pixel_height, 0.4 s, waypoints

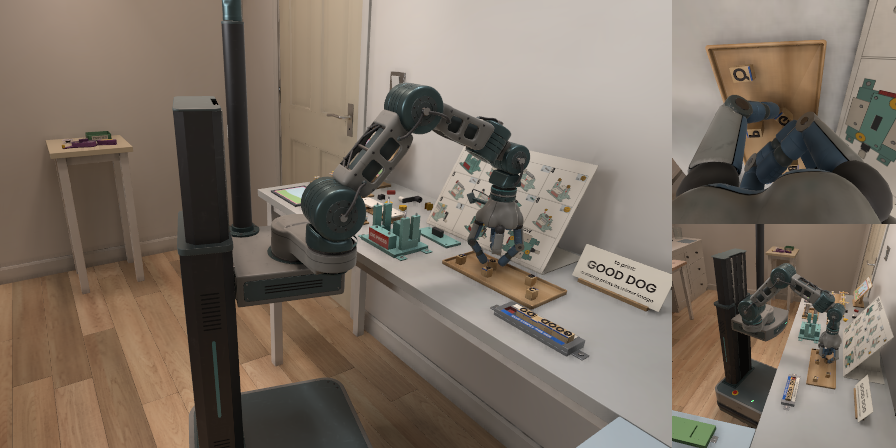R 411 495 1076, 0 100 0, 97 0 -24, 25, tips 0 -22 157, -23 0 94, 0 22 157, 16 0 122. Base. Camera 528, 1 36 93, 100 -2 0

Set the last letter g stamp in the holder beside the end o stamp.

R492258032500500500480t500504500i499500504m500494500r508500484 B500500500
